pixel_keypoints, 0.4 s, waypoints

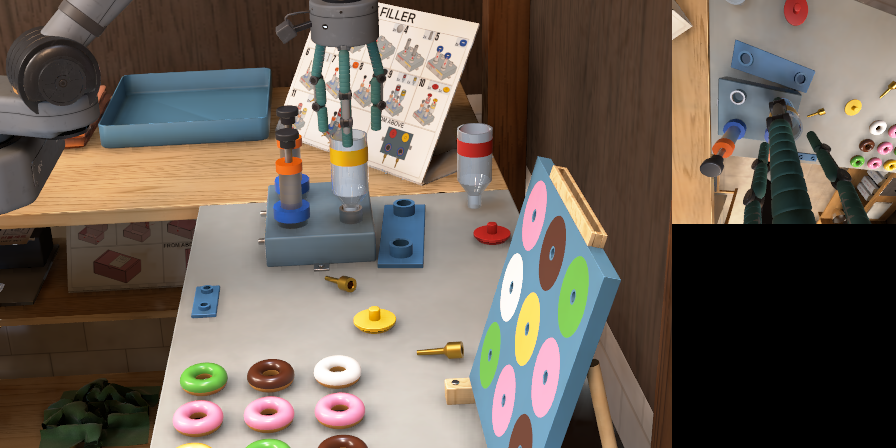R 20 -145 1698, 4 91 41, 84 19 -52, 78. Camera 764, -4 -91 -41

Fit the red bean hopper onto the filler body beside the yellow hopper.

R539204512523311515575320513
